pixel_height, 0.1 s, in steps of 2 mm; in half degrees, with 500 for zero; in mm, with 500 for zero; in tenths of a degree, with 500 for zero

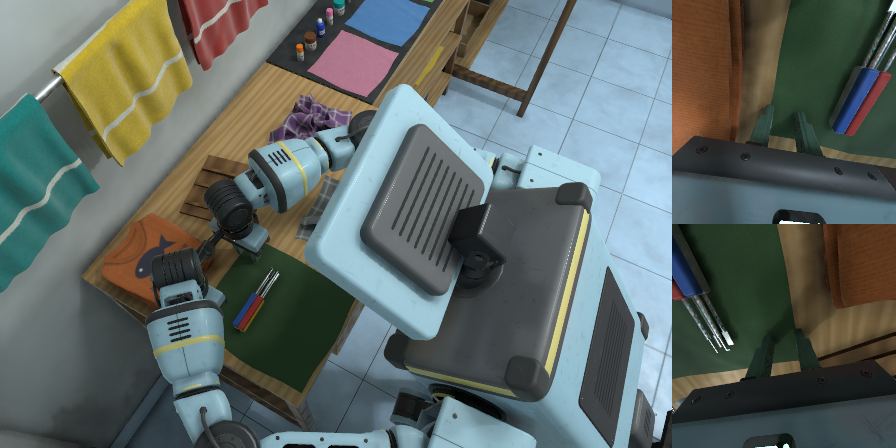R -210 997 474, 1 100 0, -88 1 48, 30. L -284 995 341, 0 100 0, 87 0 -50, 29. Base. Camera 1811, -1 88 48, 100 2 0

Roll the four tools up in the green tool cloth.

R248252405500500500499 L207310407500500500500 B500500500
